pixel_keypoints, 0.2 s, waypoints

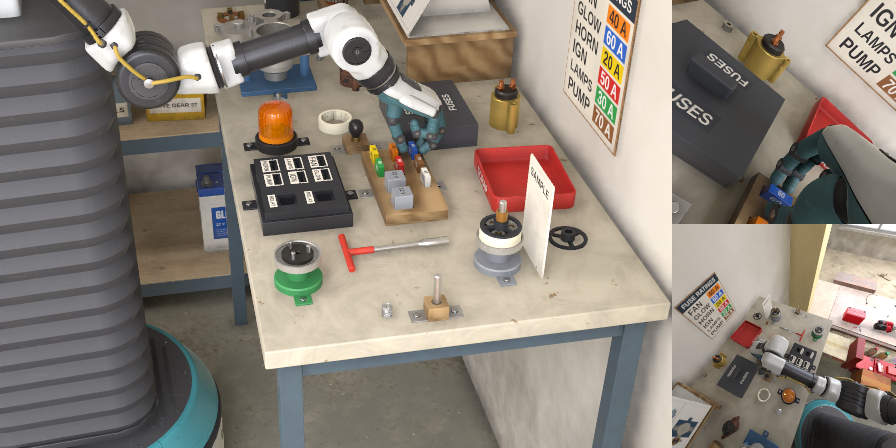R 124 -129 1704, 0 83 56, 98 -11 16, 15, tips 15 32 124, 23 62 126, 6 62 125, -10 40 66, -21 39 60. Base. Camera 895, -1 -83 -56

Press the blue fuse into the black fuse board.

R578286502563387502586383502t500500500i500500500m500500500r500500500l500500500 B500500500
